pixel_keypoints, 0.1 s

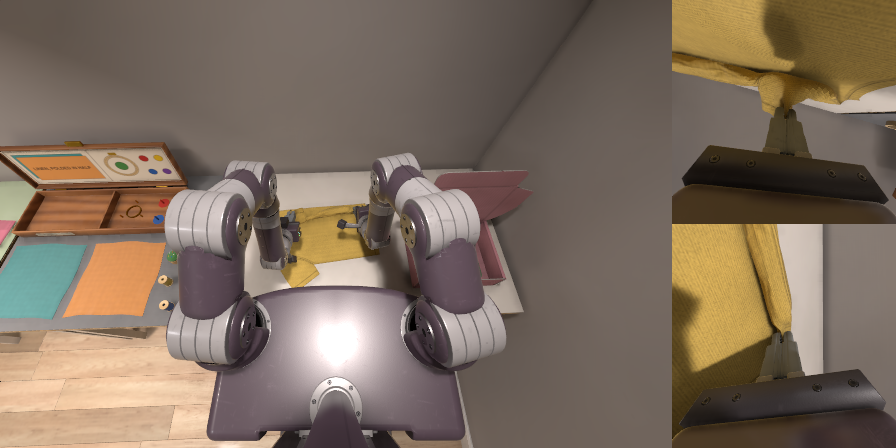R 78 -50 971, -19 -39 90, -9 -90 -42, 3. L -156 -27 918, 7 -55 83, -99 3 10, 4. Base. Head 0 62. Camera 1643, 0 -47 -88

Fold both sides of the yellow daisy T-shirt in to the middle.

R530500503520482499520477504 L447519503452488501457489502 B500500500
